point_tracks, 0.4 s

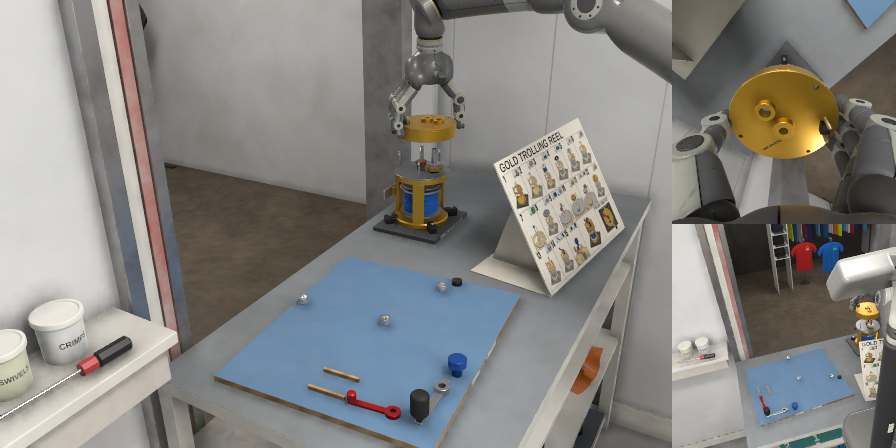R 219 -244 1572, 4 87 50, -99 9 -8, 133, tips 0 -79 176, 30 71 178, 0 77 179, -30 71 178. Base. Camera 1522, -4 -91 -41
0: (427.8, 72.7, 1.513)
1: (457.3, 119.1, 1.579)
2: (394.9, 124.2, 1.566)
3: (0.000, -0.079, 0.176)
4: (0.030, 0.071, 0.178)
5: (0.000, 0.077, 0.179)
6: (-0.030, 0.071, 0.178)
base: (0.000, 0.000, 0.000)

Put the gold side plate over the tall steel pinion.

0: (423.7, 80.5, 1.554)
1: (447.3, 124.4, 1.630)
2: (395.2, 131.4, 1.598)
3: (0.000, -0.052, 0.179)
4: (0.030, 0.055, 0.180)
5: (0.000, 0.064, 0.181)
6: (-0.030, 0.056, 0.180)
